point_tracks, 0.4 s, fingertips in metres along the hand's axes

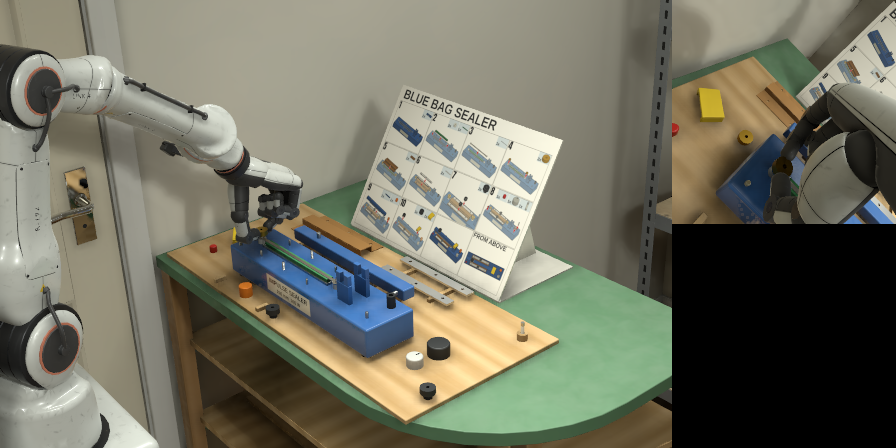R -132 23 1960, 7 89 46, 61 -40 69, 9, tips 24 44 155, 26 84 157, 9 65 89, -14 61 80, -31 59 72. Base. Camera 960, -5 -90 -44
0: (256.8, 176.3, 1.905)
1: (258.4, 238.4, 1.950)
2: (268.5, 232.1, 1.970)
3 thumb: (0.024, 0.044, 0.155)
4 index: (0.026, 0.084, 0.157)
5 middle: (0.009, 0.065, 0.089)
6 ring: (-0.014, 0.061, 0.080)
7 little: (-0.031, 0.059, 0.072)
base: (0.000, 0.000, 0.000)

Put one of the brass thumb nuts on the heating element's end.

0: (256.5, 176.5, 1.906)
1: (258.0, 239.1, 1.949)
2: (269.0, 232.3, 1.970)
3 thumb: (0.024, 0.042, 0.155)
4 index: (0.026, 0.086, 0.157)
6 ring: (-0.015, 0.060, 0.080)
7 little: (-0.030, 0.059, 0.073)
